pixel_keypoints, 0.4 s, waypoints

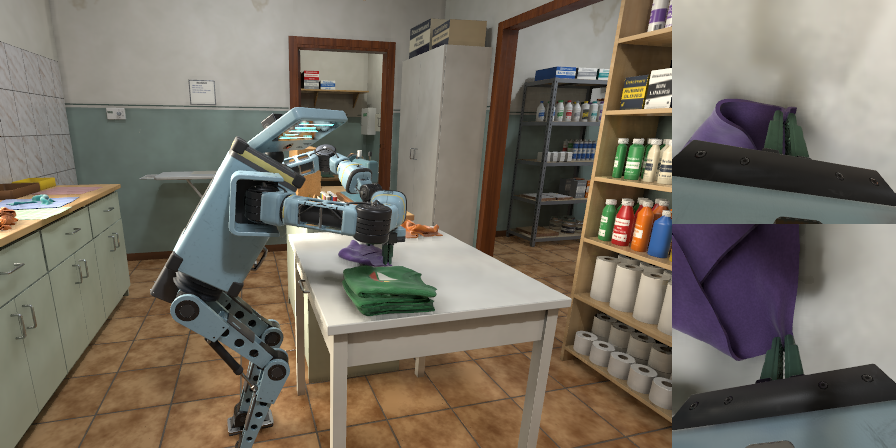R 181 130 1342, -1 97 25, 97 -5 22, 5. L 140 76 1556, 0 97 24, 97 -6 22, 6. Base. Camera 1291, 1 -97 -25

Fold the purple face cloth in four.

R551504499549553500552552498 L533483500537525501529525499 B500500500
